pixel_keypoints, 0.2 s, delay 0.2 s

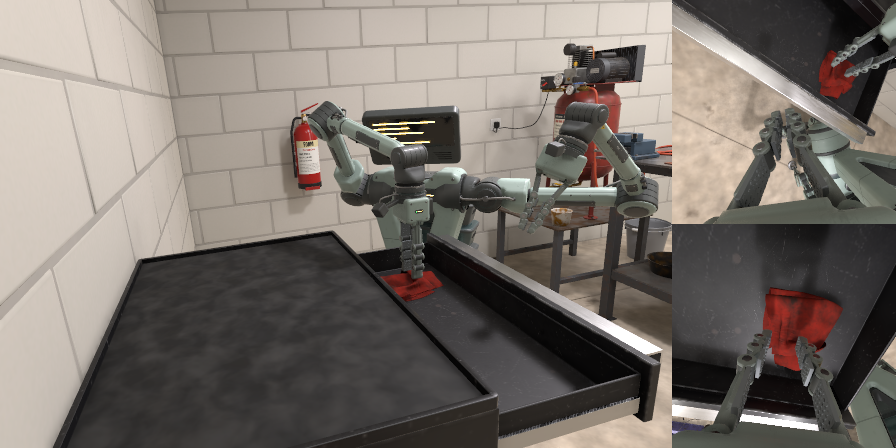R 170 94 984, 7 96 28, -27 -25 93, 38. L 404 -1 918, -42 90 12, -80 -43 41, 7. Camera 1291, -7 -96 -28

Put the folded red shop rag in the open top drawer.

R587434504597520488579504518 L718420500683493501699503499
